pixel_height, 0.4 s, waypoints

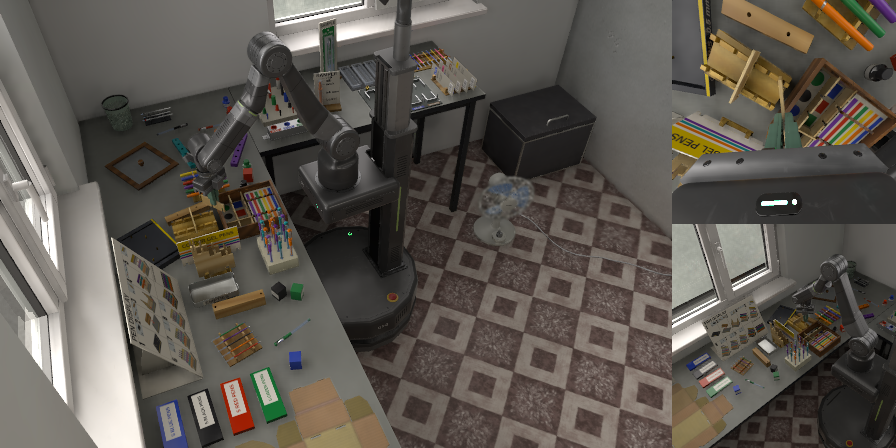R -433 1388 1445, 0 100 0, 51 0 86, 3. Base. Camera 1514, -1 72 69, 100 2 0

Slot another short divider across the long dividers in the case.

R224196128500449500497 B500500500
